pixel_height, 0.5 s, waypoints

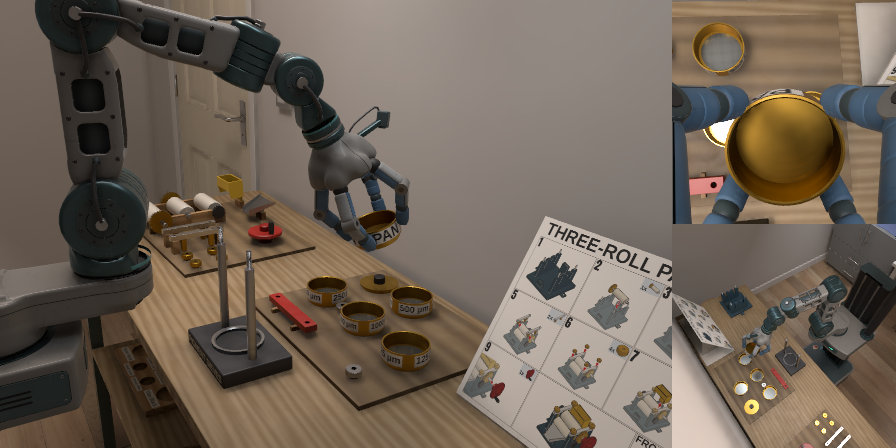R 64 328 953, 46 88 14, -22 27 -94, 75, tips 0 -46 157, 46 0 157, 0 49 158, -48 0 158. Base. Camera 562, 0 33 94, 100 -1 0

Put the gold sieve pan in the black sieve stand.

R284196278494498507486t500515496i476500493m500476493r524500493 B500500500
